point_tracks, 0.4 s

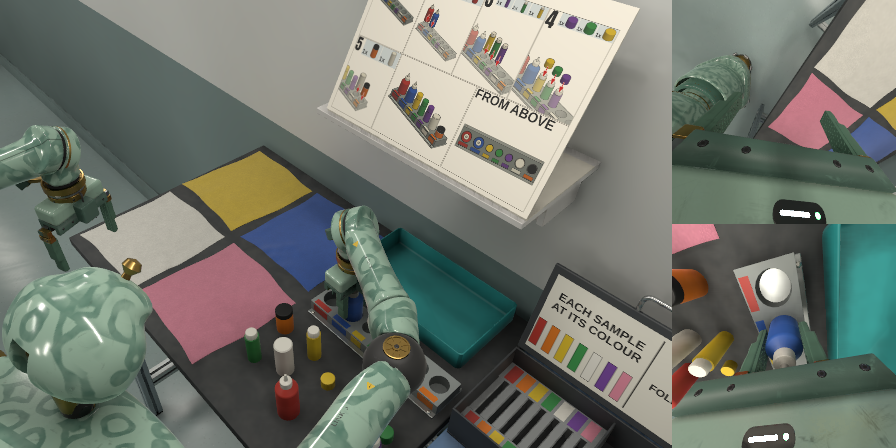R 33 166 1185, -1 75 66, 74 -44 51, 41. L -462 37 1079, 0 76 65, 47 -58 67, 110. Base. Camera 962, 0 -75 -66
0: (352.9, 262.7, 1.106)
1: (340.3, 312.0, 1.169)
2: (361.9, 296.6, 1.200)
10: (66.9, 192.0, 1.001)
11: (112.0, 222.7, 1.123)
12: (59.3, 265.0, 1.036)
base: (0.000, 0.000, 0.000)

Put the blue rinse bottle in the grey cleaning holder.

0: (352.8, 265.1, 1.109)
1: (341.0, 313.5, 1.174)
2: (360.8, 299.4, 1.203)
10: (66.9, 192.0, 1.001)
11: (112.0, 222.8, 1.123)
12: (59.3, 265.0, 1.036)
